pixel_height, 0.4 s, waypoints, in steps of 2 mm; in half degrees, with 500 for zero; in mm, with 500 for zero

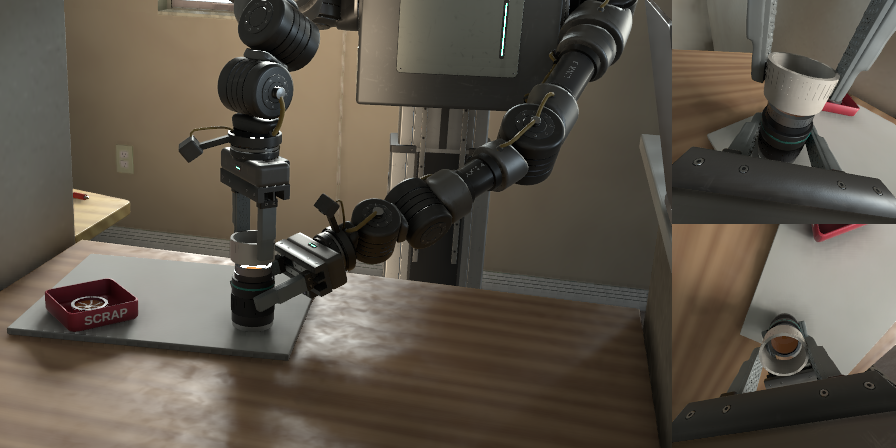R -93 424 1211, 0 100 0, -52 0 85, 58. L -95 495 1212, -80 28 -53, -55 0 83, 57. Camera 1351, 1 31 95, 100 -4 0

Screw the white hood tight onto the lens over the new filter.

R254248460500500500494 L251292428500500500491
